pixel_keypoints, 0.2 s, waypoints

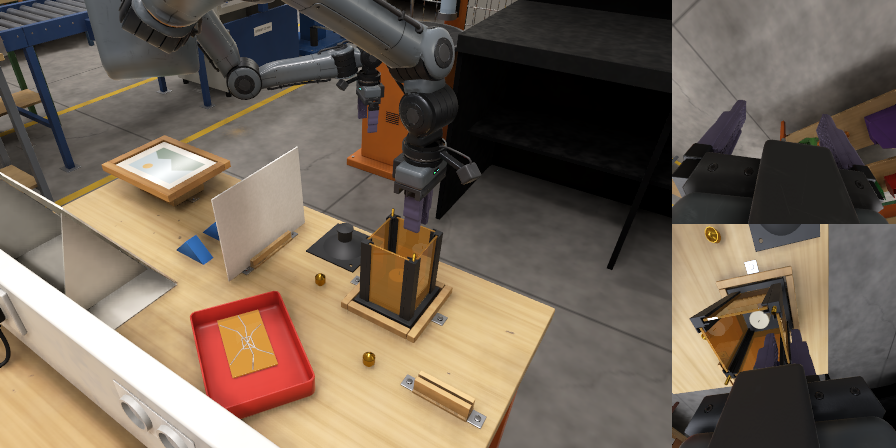R 141 -7 898, 1 81 59, 58 -49 66, 20. L 97 -318 1583, 1 81 59, 25 57 -78, 94. Base. Camera 684, -1 -81 -59

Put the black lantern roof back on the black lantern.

R580371486561478476585450498 L531290500 B500500500
